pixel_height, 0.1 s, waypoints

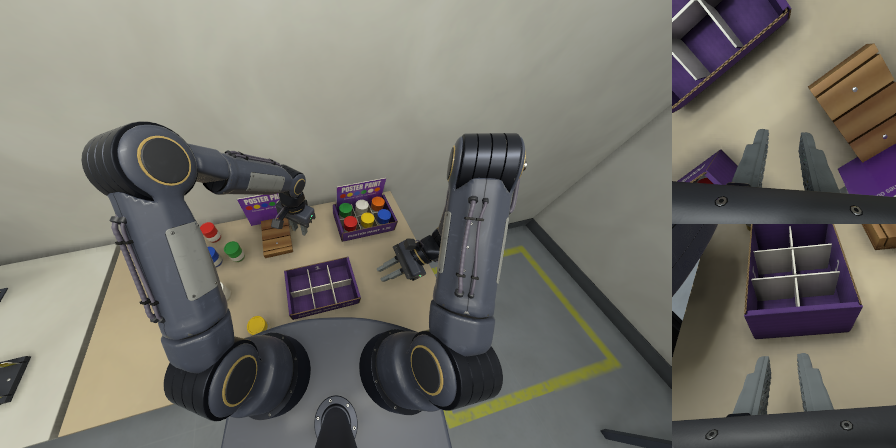R 153 690 282, -73 66 -18, -24 0 97, 24. L -122 632 418, 0 100 0, -88 0 47, 28. Base. Head -1 55. Camera 788, 0 82 57, 100 0 0

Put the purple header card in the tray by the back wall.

R382273098500500500500 L280200197501557500500 B501500500 E499500
